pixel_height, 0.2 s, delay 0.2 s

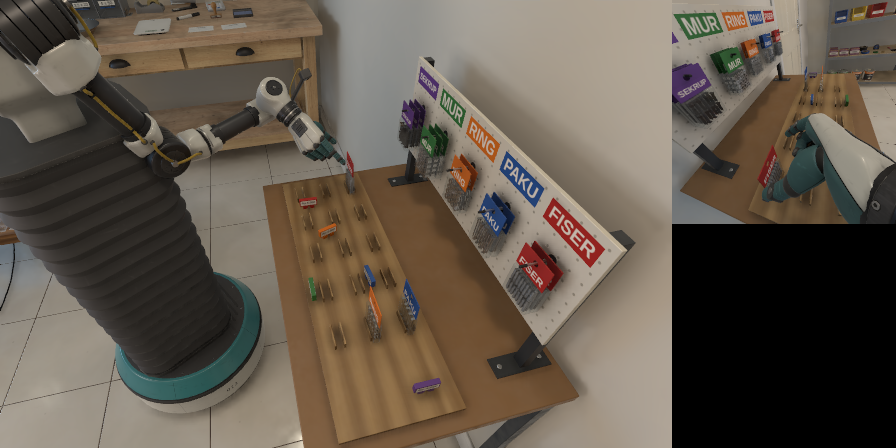R -2 564 836, 69 71 17, 24 0 -97, 59, tips 15 -4 125, 15 97 126, 6 44 74, -10 40 66, -21 39 60. Base. Camera 716, -1 71 70, 100 1 0

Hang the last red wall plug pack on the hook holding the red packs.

R337152143501501500501t500500500i500500500m500500500r500500500l500500500 B500500500
